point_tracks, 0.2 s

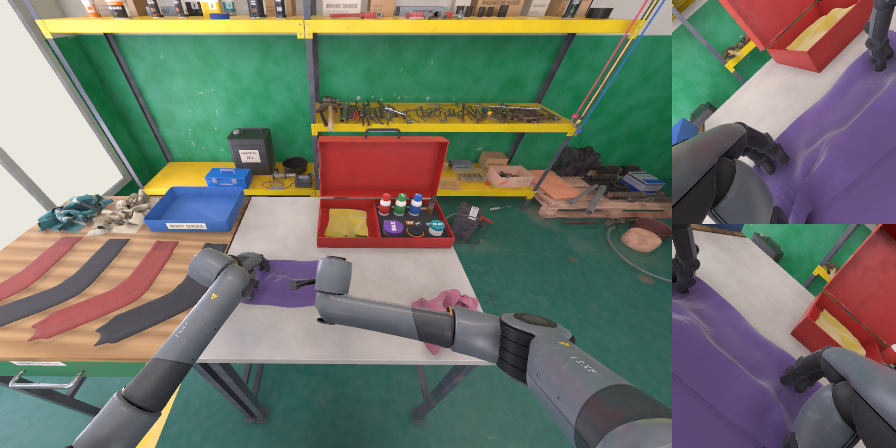R -24 179 737, 1 74 67, -4 -67 74, 94, tips 17 -8 123, 29 100 124, 6 105 123, -13 40 67. L -233 169 745, 0 73 68, -18 67 -72, 85, tips 17 6 123, 28 -96 125, 6 -96 125, -13 -40 67. Base. Head 0 42. Camera 1462, 0 -74 -67
0: (325.7, 257.4, 0.656)
1: (327.2, 301.3, 0.695)
2: (326.8, 268.2, 0.779)
3: (0.017, -0.008, 0.123)
4: (0.029, 0.100, 0.124)
5: (0.006, 0.105, 0.123)
6: (-0.013, 0.040, 0.067)
10: (247.0, 253.5, 0.663)
11: (249.0, 295.2, 0.707)
12: (263.3, 265.7, 0.783)
13: (0.017, 0.006, 0.123)
14: (0.028, -0.096, 0.125)
15: (0.006, -0.096, 0.125)
16: (-0.013, -0.040, 0.067)
base: (0.000, 0.000, 0.000)
head: (0.001, 0.734)

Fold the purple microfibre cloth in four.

0: (325.7, 258.5, 0.653)
1: (327.2, 301.6, 0.694)
2: (326.7, 270.1, 0.774)
3: (0.017, -0.002, 0.124)
4: (0.029, 0.097, 0.125)
5: (0.006, 0.106, 0.123)
10: (246.7, 254.4, 0.661)
11: (248.8, 295.9, 0.706)
12: (262.9, 266.7, 0.780)
13: (0.017, 0.003, 0.124)
15: (0.006, -0.097, 0.125)
head: (-0.001, 0.734)
